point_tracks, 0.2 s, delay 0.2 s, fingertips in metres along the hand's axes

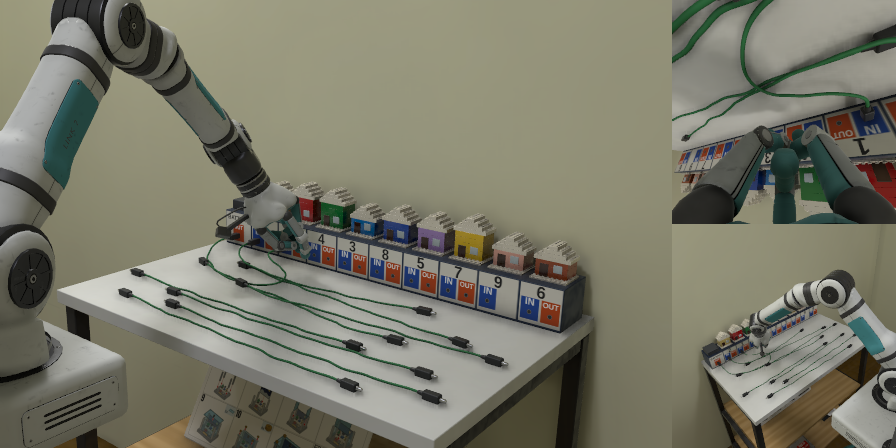R -72 51 1507, 48 78 41, 46 -62 64, 22, tips 0 14 126, -13 9 109, 11 15 147, 15 -19 83, -17 -6 147. Base. Camera 504, 2 -96 -27
0: (264.7, 200.4, 1.458)
1: (291.9, 256.9, 1.493)
2: (302.5, 242.9, 1.520)
3 thumb: (0.000, 0.014, 0.126)
4 index: (-0.013, 0.009, 0.109)
5 middle: (0.011, 0.015, 0.147)
6 ring: (0.015, -0.019, 0.083)
7 little: (-0.017, -0.006, 0.147)
base: (0.000, 0.000, 0.000)

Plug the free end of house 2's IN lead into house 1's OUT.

0: (312.9, 208.1, 1.409)
1: (337.2, 271.2, 1.423)
2: (356.6, 256.1, 1.442)
3 thumb: (0.000, 0.028, 0.102)
4 index: (-0.020, 0.007, 0.094)
5 middle: (0.012, 0.015, 0.147)
6 ring: (0.013, -0.017, 0.093)
